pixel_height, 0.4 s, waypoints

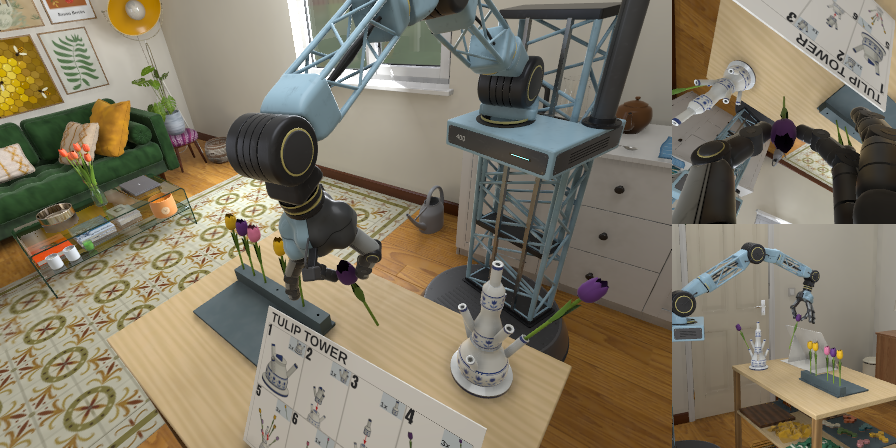R -31 416 490, 23 94 26, -97 19 17, 29, tips 0 -27 175, 30 96 176, 0 25 177, -30 96 176. Base. Camera 776, -6 54 84, 99 11 0

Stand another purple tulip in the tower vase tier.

R431316346521529498485t500514495i500500500m500478492r500501499 B500500500
